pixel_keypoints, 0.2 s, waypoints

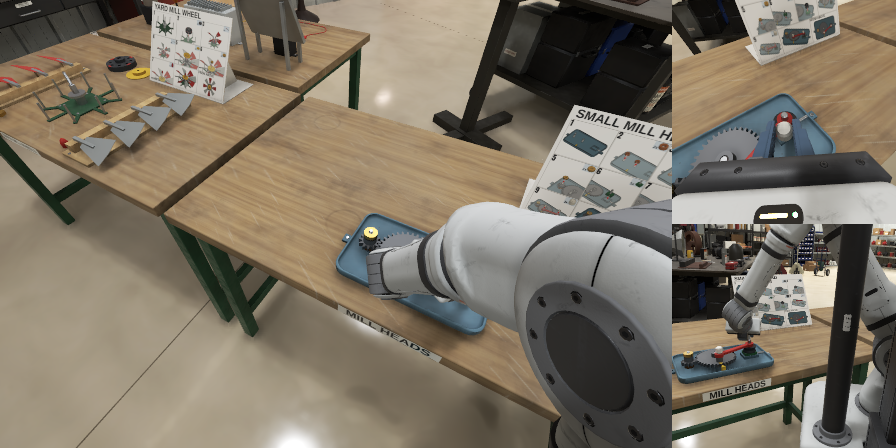R 241 86 648, 71 6 70, 51 65 -57, 23. Base. Head 65 49. Camera 669, 0 -66 -75

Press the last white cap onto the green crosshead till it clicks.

R594564509618552503630570513 B500500500
